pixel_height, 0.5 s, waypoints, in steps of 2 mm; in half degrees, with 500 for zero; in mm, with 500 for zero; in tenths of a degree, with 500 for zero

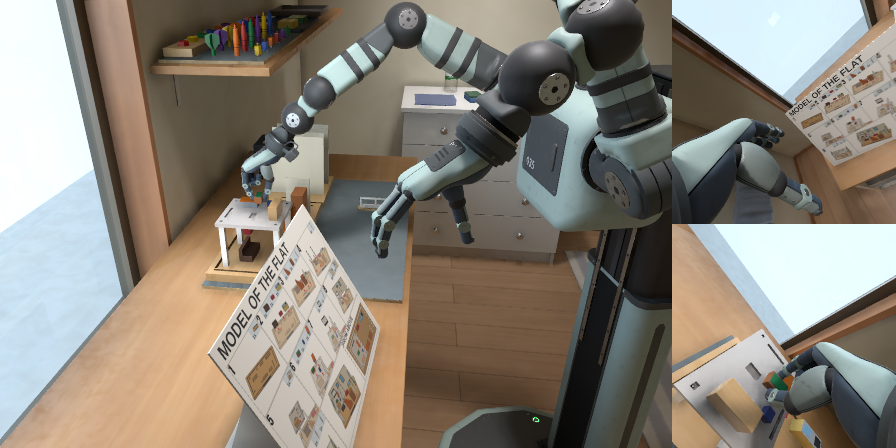R -181 512 1144, 1 100 0, -100 1 9, 6, tips 12 26 104, 13 52 105, 6 37 56, -8 35 50. L 95 298 542, 0 100 0, 100 0 10, 81, tips 13 10 103, 18 -89 104, 3 -89 105, -11 -90 102. Base. Camera 1458, -1 46 89, 100 1 0

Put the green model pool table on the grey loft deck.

R251206464500510501494t500507498i501493498m500500501r500500500 L423237580 B500500500
